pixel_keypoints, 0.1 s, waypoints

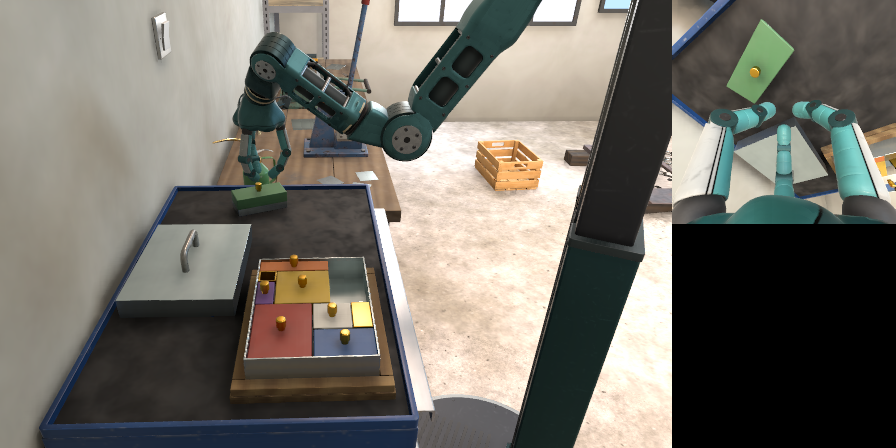R -150 -107 1023, -3 88 47, 53 41 -74, 25, tips 0 -21 153, 18 10 152, -18 10 152. Base. Camera 1485, 0 -87 -49

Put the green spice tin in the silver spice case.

R417343559419417562423431556t500501500i501500500m500500500 B501500500
